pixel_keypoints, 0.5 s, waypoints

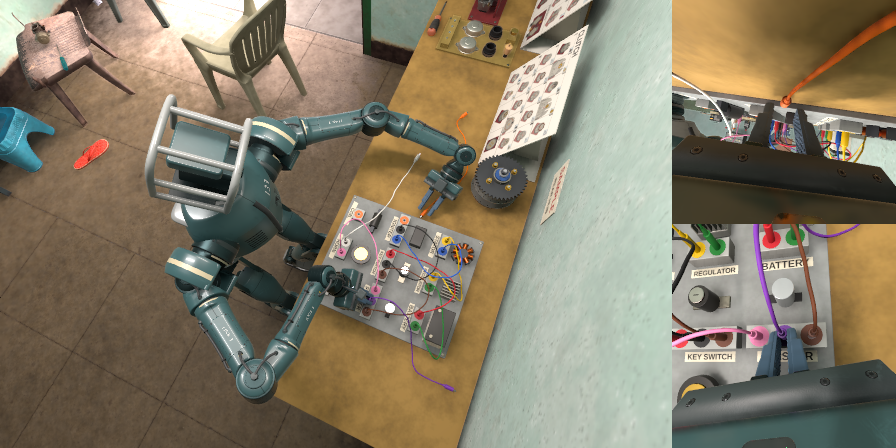R 97 225 1178, 64 41 65, -24 91 -33, 10. L 296 -48 1288, -49 80 35, 74 59 -31, 27. Base. Camera 1231, -9 -36 -93

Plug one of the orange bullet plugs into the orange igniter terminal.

R507594511531606512530615515 L610434510594485510583472510 B500500500
